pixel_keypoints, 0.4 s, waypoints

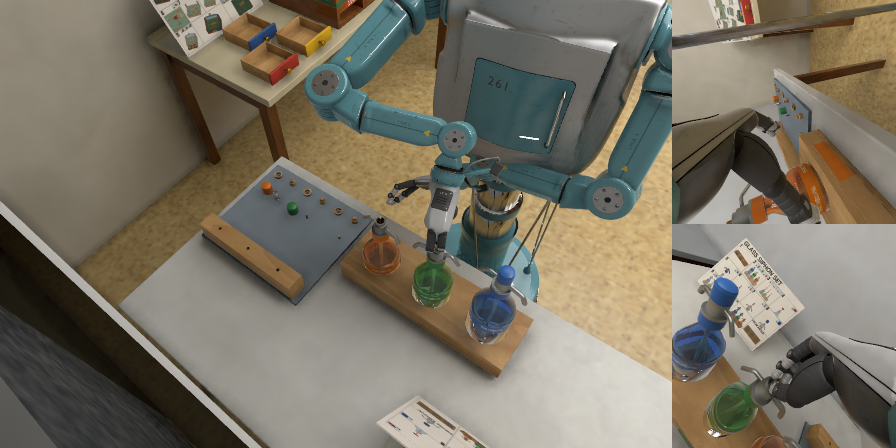R 214 39 1030, 7 61 79, -42 73 -54, 5, tips 15 35 124, 24 55 125, 7 56 125. L 197 -25 1275, -48 86 15, 75 50 -43, 96, tips 16 19 119, 21 -113 121, 4 -113 122. Base. Camera 1896, -9 -57 -82

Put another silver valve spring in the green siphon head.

R607471500601521498599531502t499499500m500500500 L598423500t500500500i500497498m500500500 B500500500
